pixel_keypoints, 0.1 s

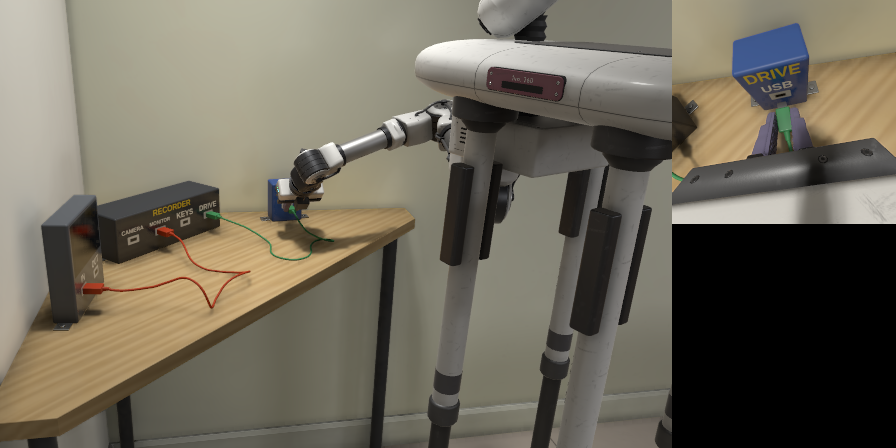R -117 -46 1632, -27 39 88, 95 -7 32, 19. Base. Camera 559, 4 -94 -33

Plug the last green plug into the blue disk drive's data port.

R465441502451472504458472501 B500500500
